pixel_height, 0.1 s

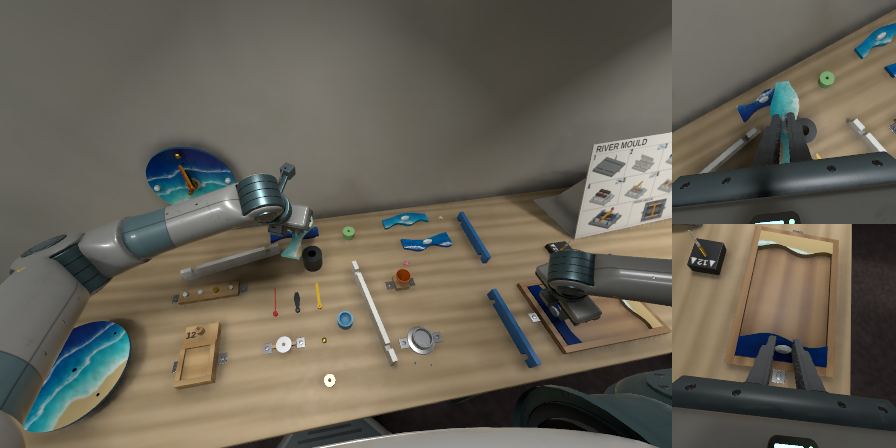R 575 661 282, 50 86 9, 17 0 -99, 28. L -106 552 465, 11 88 47, 98 0 -21, 12. Base. Camera 700, 0 76 65, 100 0 0

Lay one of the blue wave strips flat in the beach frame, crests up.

R558308038500500500511 L296227148500500500488 B500500500
